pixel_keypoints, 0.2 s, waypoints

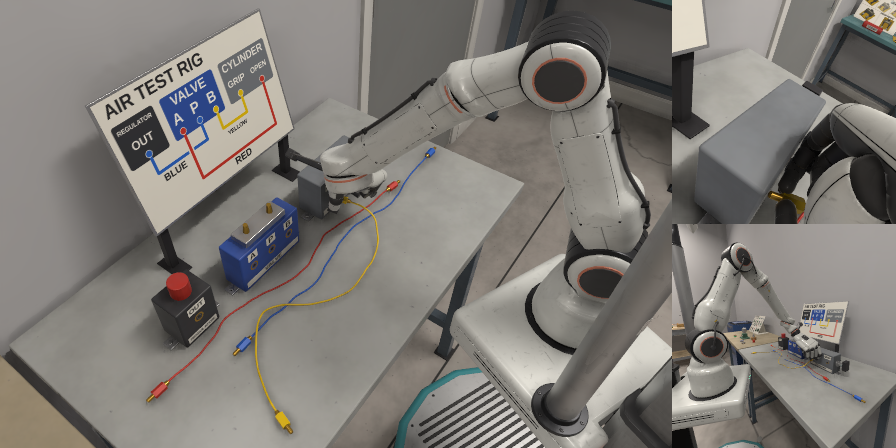R 5 -57 1285, -21 56 80, 43 -68 59, 0, tips 20 51 154, 26 78 157, 9 64 89, -15 61 79, -32 59 72. Base. Camera 957, 0 -68 -74

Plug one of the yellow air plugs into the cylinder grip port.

R510409501496463501500455501t508518491i504483489m500500500r500500500l501500500 B500500500
